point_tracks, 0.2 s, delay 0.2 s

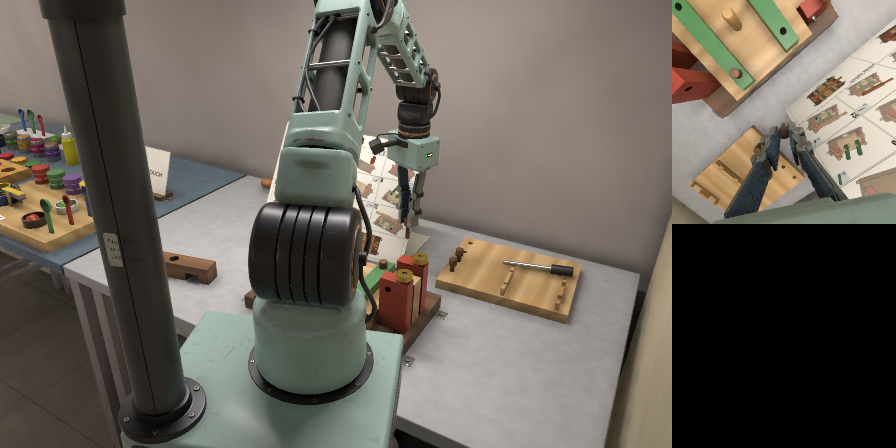R 156 -18 1159, 0 89 46, -56 -38 73, 16. Base. Camera 1500, 0 -89 -45
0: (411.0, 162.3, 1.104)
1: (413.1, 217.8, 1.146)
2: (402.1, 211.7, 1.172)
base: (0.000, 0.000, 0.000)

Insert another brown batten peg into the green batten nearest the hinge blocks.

0: (368.2, 161.2, 1.070)
1: (370.1, 217.1, 1.118)
2: (363.2, 214.0, 1.131)
